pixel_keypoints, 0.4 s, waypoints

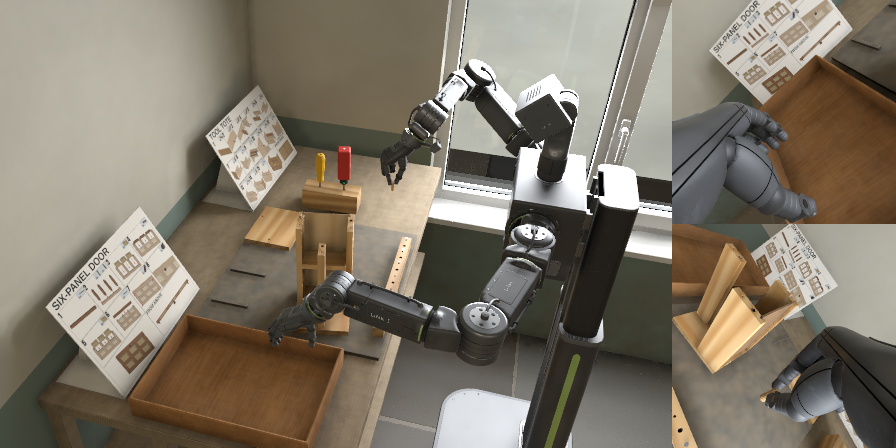R 152 -117 1831, -1 81 59, -98 11 -17, 0, tips 13 29 105, 14 45 106, 6 37 54, -8 36 49, -18 34 44. L -90 255 1496, -1 81 59, 96 17 -22, 61, tips 12 -2 105, 18 -76 105, 3 -76 105, -11 -77 102, -23 -78 91. Base. Camera 2134, 2 -81 -58

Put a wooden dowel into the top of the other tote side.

R527396465529454467522456466t501508498i501492497m500500500r500500500l500499501 L457611500477677499439664500t500501500m500500500r500500500l500499500 B500500500
